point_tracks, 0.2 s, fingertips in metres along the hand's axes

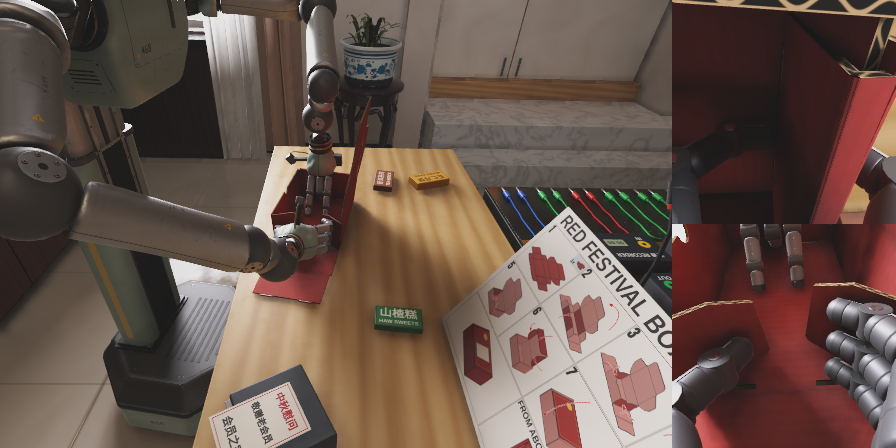R -66 14 904, 16 -21 96, 98 13 -14, 49, tips 0 -30 143, 23 36 146, 0 36 146, -23 36 146. L -30 -84 1105, 6 76 65, 19 -65 74, 5, tips 0 13 127, 23 -103 129, 0 -9 128, -23 -100 131. Base. Camera 586, 3 -81 -58
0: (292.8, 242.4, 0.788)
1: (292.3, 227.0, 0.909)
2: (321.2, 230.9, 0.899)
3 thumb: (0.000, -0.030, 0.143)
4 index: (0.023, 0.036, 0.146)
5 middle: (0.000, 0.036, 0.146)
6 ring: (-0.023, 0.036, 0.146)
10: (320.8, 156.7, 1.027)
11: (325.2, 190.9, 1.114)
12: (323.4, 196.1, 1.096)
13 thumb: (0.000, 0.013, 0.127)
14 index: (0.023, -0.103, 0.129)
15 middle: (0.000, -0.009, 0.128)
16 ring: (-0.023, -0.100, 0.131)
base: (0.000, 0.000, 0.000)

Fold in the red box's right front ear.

0: (293.3, 242.7, 0.789)
1: (290.7, 227.1, 0.910)
2: (323.7, 231.5, 0.899)
3 thumb: (0.000, -0.038, 0.144)
4 index: (0.023, 0.040, 0.146)
5 middle: (0.000, 0.040, 0.146)
6 ring: (-0.023, 0.040, 0.146)
10: (320.4, 161.5, 1.030)
11: (324.9, 194.3, 1.120)
12: (323.5, 198.8, 1.106)
13 thumb: (0.000, 0.001, 0.122)
14 index: (0.023, -0.097, 0.133)
15 middle: (0.000, 0.008, 0.119)
16 ring: (-0.023, -0.093, 0.137)
